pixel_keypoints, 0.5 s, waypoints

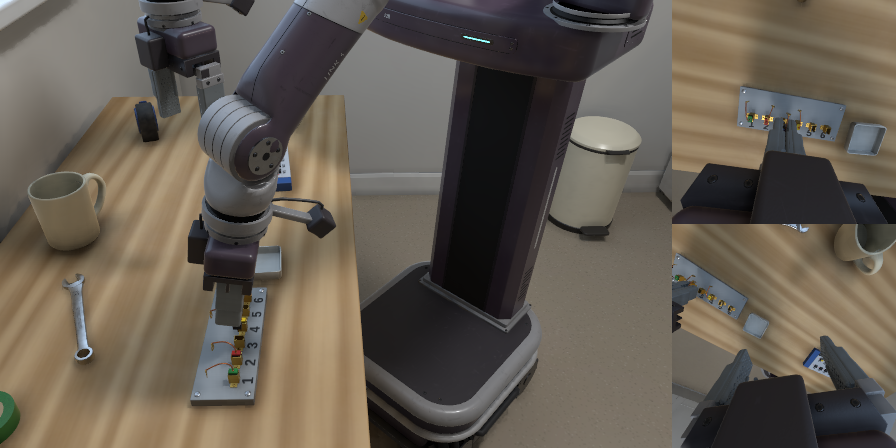R -187 -137 708, 0 80 59, -72 -41 56, 94. L -123 100 631, -17 80 58, -2 -59 81, 5. Camera 1245, 0 -81 -59

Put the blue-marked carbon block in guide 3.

R339200500382362500332322500 L400514509395625505392645511
